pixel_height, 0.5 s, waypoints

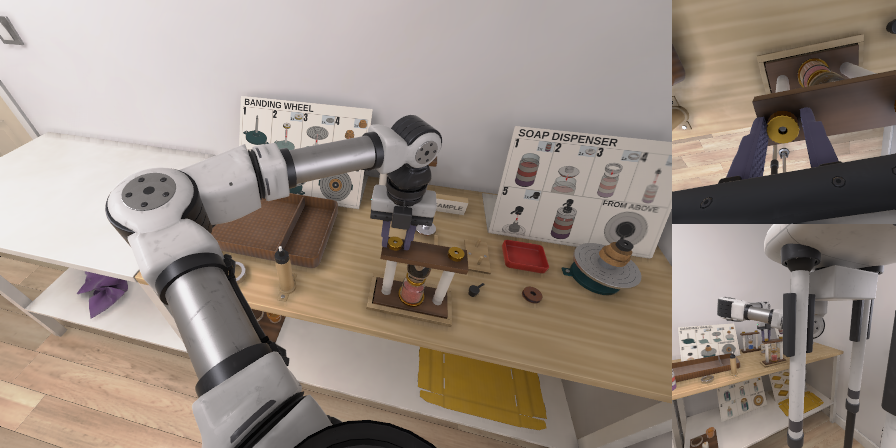R 123 468 433, 1 100 -1, 98 -1 -20, 33. Base. Head 13 44. Camera 660, 0 69 72, 100 0 0

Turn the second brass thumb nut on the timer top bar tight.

R395240193500501500491 B500500500 E500500
